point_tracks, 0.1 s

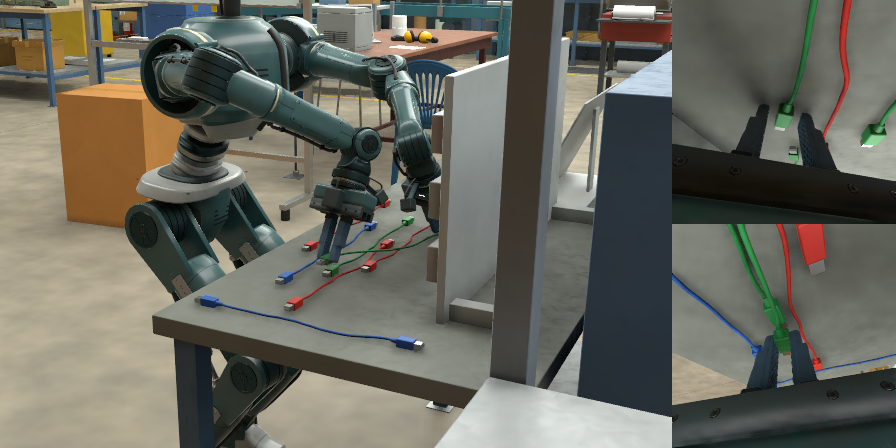R -13 54 1575, -27 96 -10, 81 17 -56, 15. L 223 9 1819, 34 75 56, -69 -21 70, 34. Base. Camera 555, 0 -96 -29
0: (346.1, 189.5, 1.587)
1: (320.2, 251.4, 1.585)
2: (335.7, 255.1, 1.565)
10: (426.3, 182.0, 1.752)
11: (432.8, 224.4, 1.838)
12: (452.8, 229.9, 1.800)
base: (0.000, 0.000, 0.000)

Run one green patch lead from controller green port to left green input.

0: (346.1, 189.5, 1.587)
1: (323.4, 252.1, 1.581)
2: (332.4, 254.2, 1.570)
10: (426.3, 182.0, 1.752)
11: (432.8, 224.4, 1.838)
12: (452.8, 229.9, 1.801)
